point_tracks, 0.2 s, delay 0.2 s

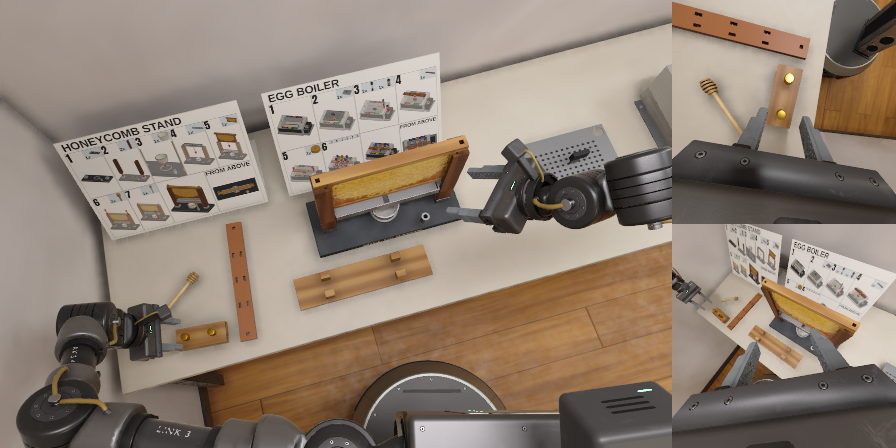R 216 -52 871, -57 -9 82, 50 -83 26, 70. L -361 248 1174, 38 24 89, 18 93 -32, 46. Base. Camera 1284, -5 -32 -95
0: (527.5, 194.9, 0.773)
1: (452.9, 214.2, 0.859)
2: (476.4, 170.2, 0.883)
10: (135.5, 330.7, 1.067)
11: (175.4, 348.1, 1.163)
12: (173.0, 318.9, 1.184)
base: (0.000, 0.000, 0.000)

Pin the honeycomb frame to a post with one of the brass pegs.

0: (527.5, 194.7, 0.773)
1: (452.9, 214.0, 0.859)
2: (476.3, 170.1, 0.883)
10: (136.8, 330.3, 1.072)
11: (176.3, 347.7, 1.168)
12: (174.0, 318.6, 1.189)
